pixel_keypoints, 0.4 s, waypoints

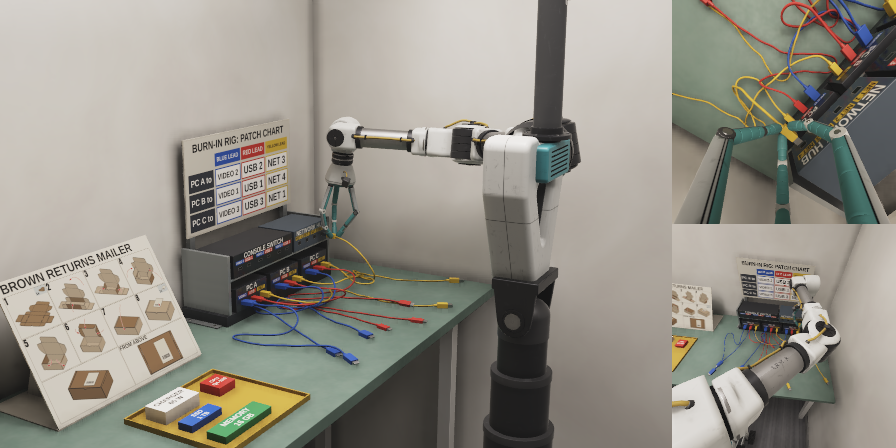R -4 26 2465, -10 95 29, -93 -19 30, 10, tips 0 -11 200, 13 5 201, -10 2 200. Base. Camera 781, 0 -97 -25

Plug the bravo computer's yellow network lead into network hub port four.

R503450499504513499496511498t500504500i476490491m522497493 B500499500
